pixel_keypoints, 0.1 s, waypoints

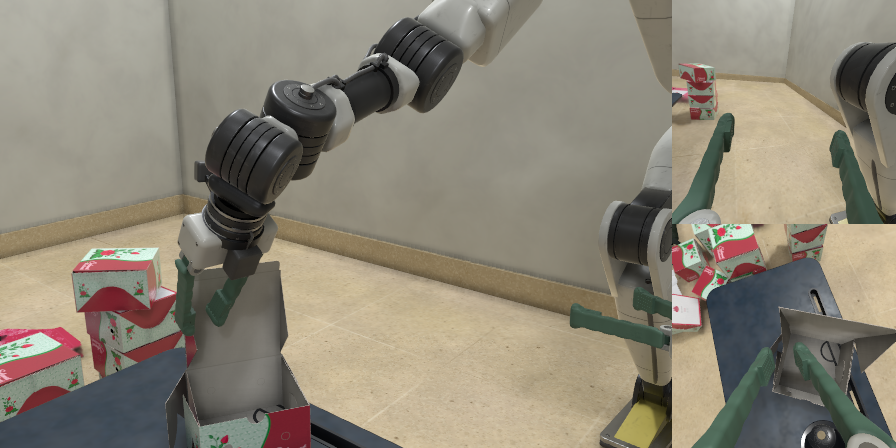R -166 113 775, -34 72 60, 75 -17 64, 26. L 394 120 898, -50 -17 85, 87 -11 49, 124. Camera 746, -1 -96 -28

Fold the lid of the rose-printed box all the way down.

R392507503350622495381606499 L851663500803610500738637500
